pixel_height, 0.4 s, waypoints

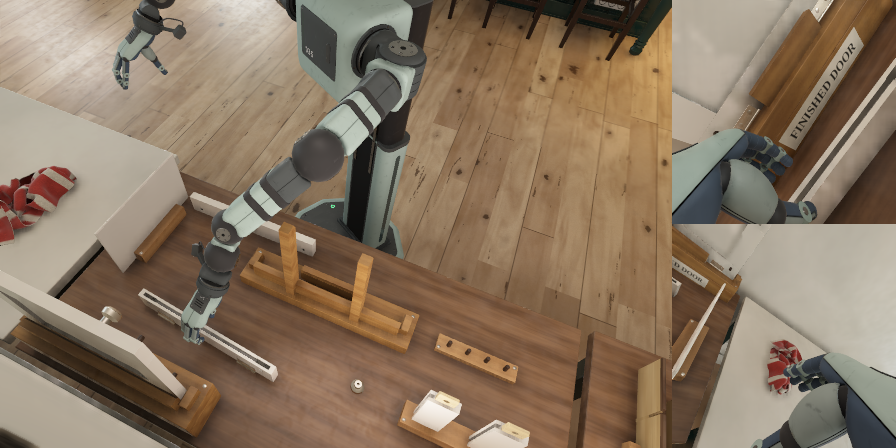R -440 658 892, 0 100 0, -82 0 -58, 81, tips 13 -10 103, 18 89 104, 3 90 105, -11 90 102. L -263 918 374, 0 100 0, 55 0 83, 40, tips 12 -13 105, 18 -65 105, 3 -66 105, -10 -66 102. Base. Camera 1007, 3 81 58, 100 -4 0

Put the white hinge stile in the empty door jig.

R143076349 L202323086500500501499t501499500i500500500m500500500r500499500 B500500500
